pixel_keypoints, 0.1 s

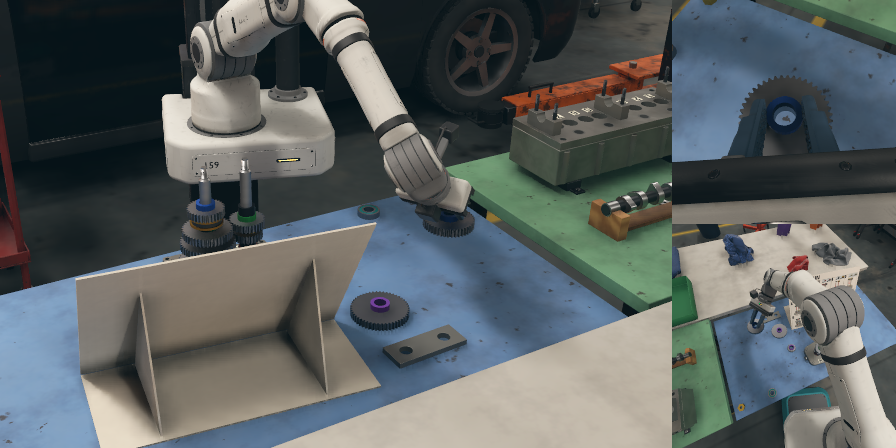R 190 -24 1560, 35 28 89, 88 24 -42, 30. Base. Camera 902, 2 -88 -48

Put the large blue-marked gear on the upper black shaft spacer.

R568414493568445494589450501
